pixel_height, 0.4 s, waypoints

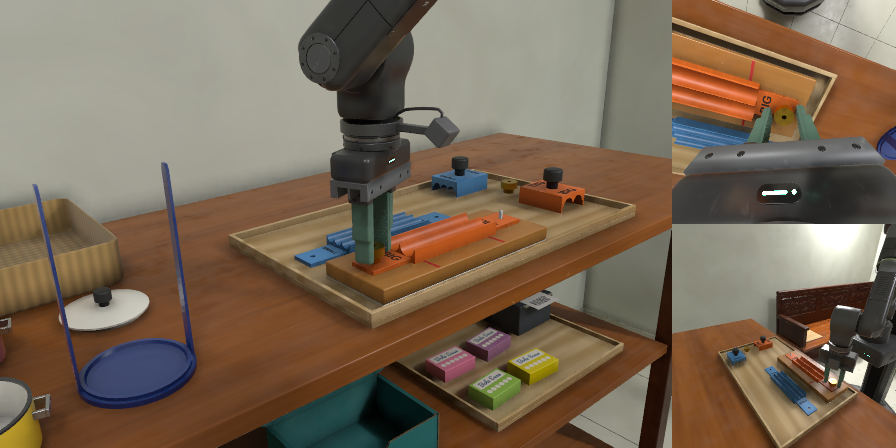R 33 263 661, -1 100 0, -51 0 -86, 35. Camera 322, -1 33 94, 100 4 0

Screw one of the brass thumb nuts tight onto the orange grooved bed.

R373246059501397500500
